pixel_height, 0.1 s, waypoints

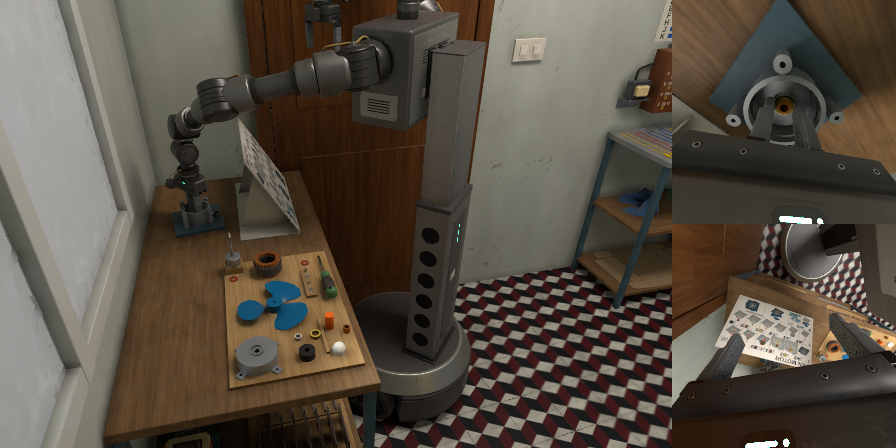R -45 308 1590, 1 100 0, 70 -1 -71, 110. L -481 788 1412, 0 100 0, -77 0 63, 24. Base. Camera 842, -1 52 86, 100 2 0

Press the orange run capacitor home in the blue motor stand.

R323045534500501500500 L196199097500501500514 B500500500
